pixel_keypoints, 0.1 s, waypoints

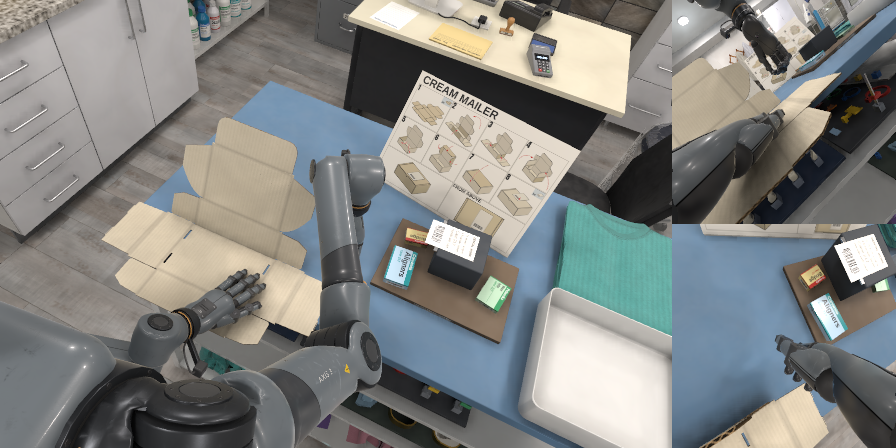R -28 35 1019, -76 45 47, 65 49 58, 0, tips 67 95 80, 27 81 105, 6 85 111, -16 79 106. L -230 210 1016, 7 41 91, -59 75 -30, 29, tips 58 -103 74, 33 -143 96, 6 -153 101, -22 -144 97. Base. Camera 1767, 12 -62 -78

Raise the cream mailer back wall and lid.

R527484487482523488491529492t500501500i500500500m500500500r500500501 L380620510389653508399636505t500500500i499501501m500513513r500502502 B500500500
